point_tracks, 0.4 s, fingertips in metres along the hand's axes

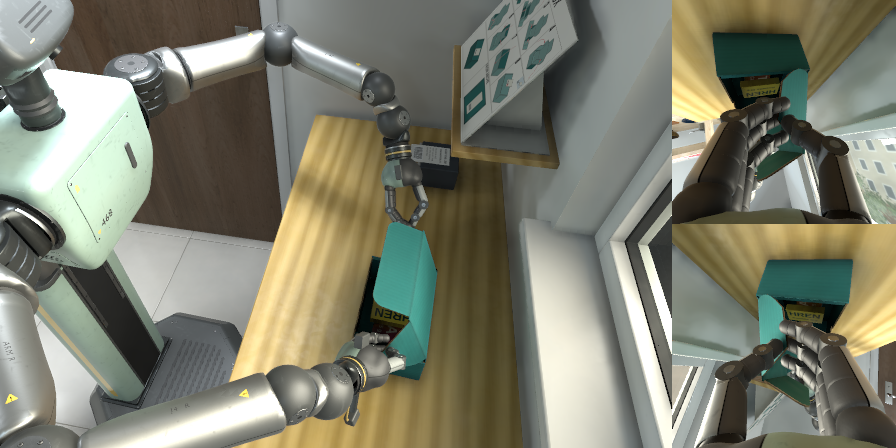R 90 237 894, 44 0 90, -89 -10 44, 0, tips 0 -10 143, 23 4 146, 0 6 148, -23 2 144. L 166 -1 1095, 15 99 3, 96 -14 -26, 0, tips 0 6 143, 23 -3 144, 0 -11 148, -23 0 144. Base. Camera 1810, 1 -65 -76
0: (357.5, 368.1, 0.787)
1: (388.5, 351.5, 0.890)
2: (378.4, 349.3, 0.899)
3 thumb: (0.000, -0.010, 0.143)
4 index: (0.023, 0.004, 0.146)
5 middle: (0.000, 0.006, 0.148)
6 ring: (-0.023, 0.002, 0.144)
10: (399.9, 170.2, 1.091)
11: (412.1, 221.8, 1.092)
12: (403.3, 223.0, 1.098)
13 thumb: (0.000, 0.006, 0.143)
14 index: (0.023, -0.003, 0.144)
15 middle: (0.000, -0.011, 0.148)
16 ring: (-0.023, 0.000, 0.144)
base: (0.000, 0.000, 0.000)

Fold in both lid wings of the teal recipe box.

0: (342.4, 357.9, 0.803)
1: (378.5, 349.0, 0.901)
2: (369.4, 344.1, 0.911)
3 thumb: (0.000, -0.001, 0.140)
4 index: (0.023, -0.001, 0.144)
5 middle: (0.000, -0.006, 0.142)
6 ring: (-0.023, 0.002, 0.143)
10: (388.0, 173.6, 1.090)
11: (403.8, 224.0, 1.097)
12: (395.1, 226.0, 1.098)
13 thumb: (0.000, -0.002, 0.140)
14 index: (0.023, -0.002, 0.144)
15 middle: (0.000, 0.004, 0.142)
16 ring: (-0.023, 0.001, 0.144)
